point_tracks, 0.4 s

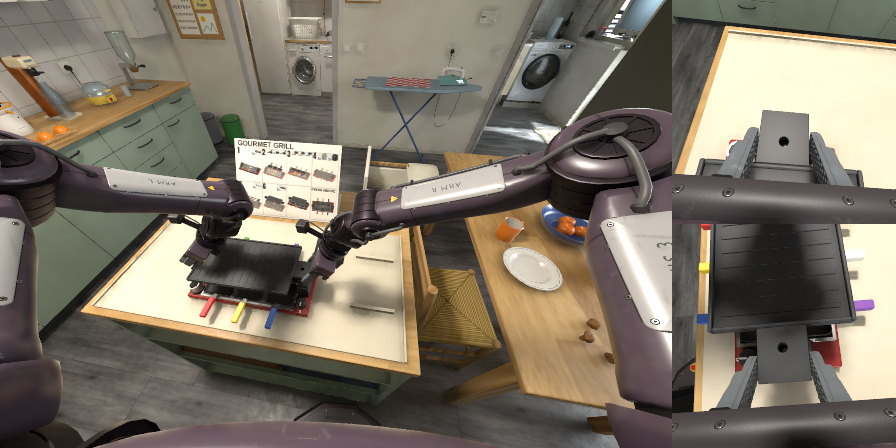R -72 126 615, -49 55 68, 15 -71 68, 52. L -408 86 650, -68 42 60, 16 -72 68, 52. Base. Head 3 46. Camera 664, 0 -69 -72
0: (329.3, 248.4, 0.533)
1: (305.4, 280.5, 0.590)
2: (311.5, 258.2, 0.639)
10: (208.3, 236.7, 0.578)
11: (201.2, 242.9, 0.674)
12: (186.8, 262.9, 0.626)
base: (0.000, 0.000, 0.000)
head: (0.052, 0.804)

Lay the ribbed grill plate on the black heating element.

0: (331.3, 251.4, 0.543)
1: (307.7, 280.4, 0.605)
2: (313.1, 261.3, 0.647)
10: (212.2, 238.5, 0.588)
11: (203.5, 245.7, 0.680)
12: (191.3, 262.7, 0.638)
head: (0.053, 0.804)
